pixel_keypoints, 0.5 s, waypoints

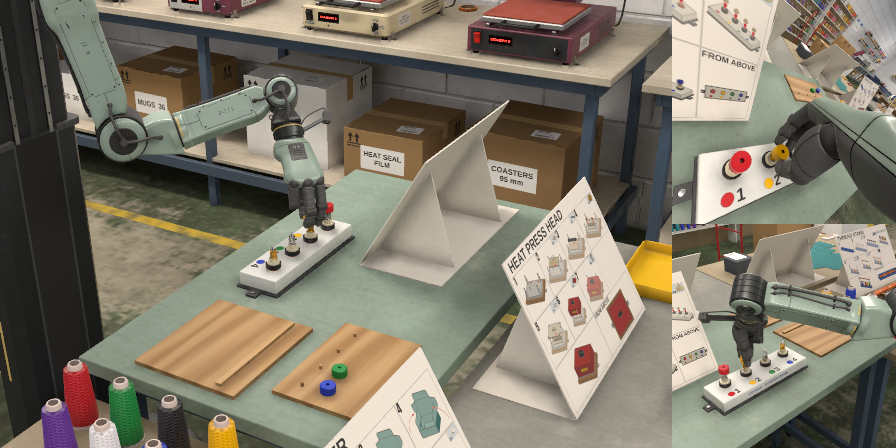R -56 -19 2091, 2 90 43, 30 41 -86, 22, tips 13 37 148, 32 77 150, 8 78 150, -13 52 67. Base. Camera 988, -2 -90 -43

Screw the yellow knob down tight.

R470407500465481500480491501t505495501i499504500m501503500r500497511 B500500500
